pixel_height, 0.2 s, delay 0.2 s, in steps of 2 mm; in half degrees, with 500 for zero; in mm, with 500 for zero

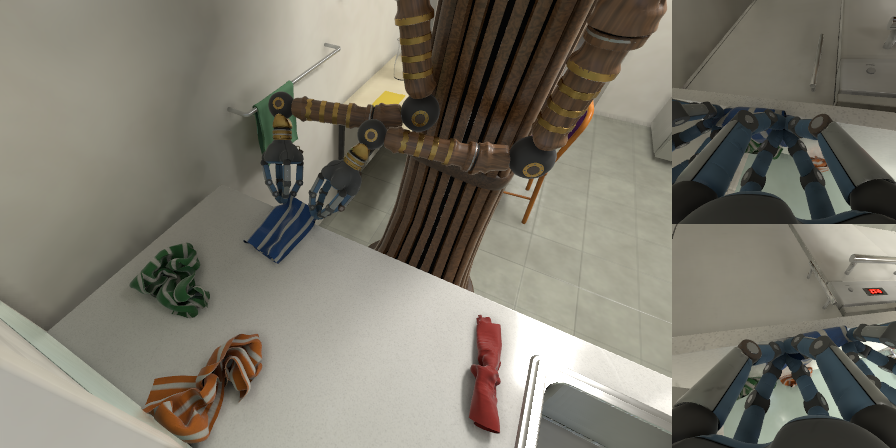R -167 754 784, -1 77 -63, 36 -59 -72, 3, tips 0 -9 179, 13 -2 178, 0 13 178, -7 2 180. L -52 755 719, -54 77 -33, 81 59 5, 4, tips 0 11 179, 12 4 176, 0 -12 179, -10 -3 179. Camera 1701, 0 75 67, 100 0 0

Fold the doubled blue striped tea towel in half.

R283196472500500500497t500515491i480503488m499480488r524498484 L318212472500500500496t500485491i484496490m500522486r524503484
